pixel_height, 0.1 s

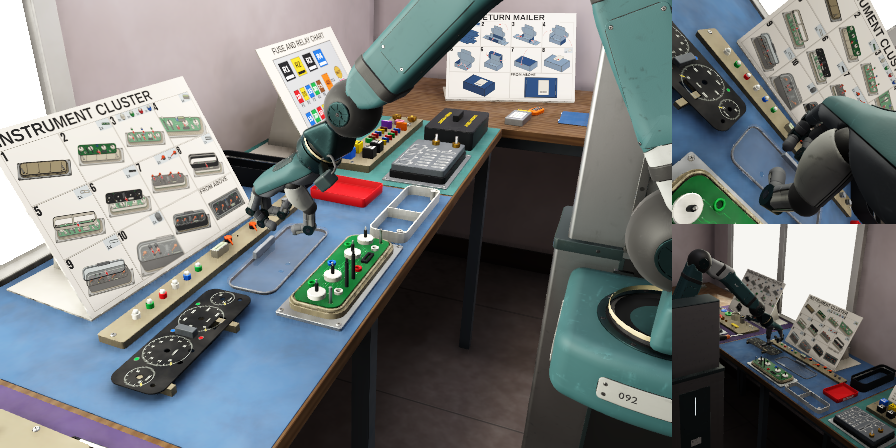R -82 410 828, 4 99 14, -93 -1 36, 14, tips 17 25 107, 18 65 108, 6 43 74. Base. Camera 514, 0 43 90, 100 1 0

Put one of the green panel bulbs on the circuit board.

R245234105499494501494t500504499i500496499m500500499 B500500500
